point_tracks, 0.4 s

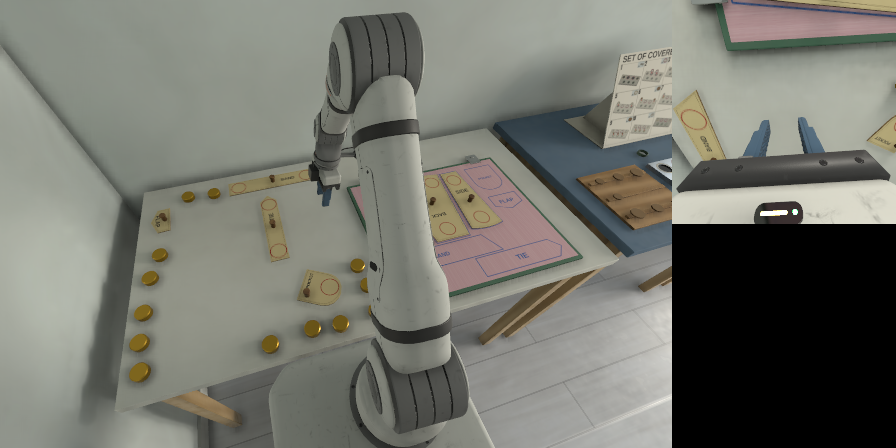R -37 -80 892, -11 65 75, 31 74 -59, 40. Base. Camera 718, 0 -62 -78
0: (325.6, 162.6, 0.802)
1: (319.3, 188.6, 0.910)
2: (325.2, 202.6, 0.874)
base: (0.000, 0.000, 0.000)

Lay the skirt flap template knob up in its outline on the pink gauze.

0: (286.6, 164.8, 0.799)
1: (283.5, 190.6, 0.906)
2: (287.6, 205.0, 0.870)
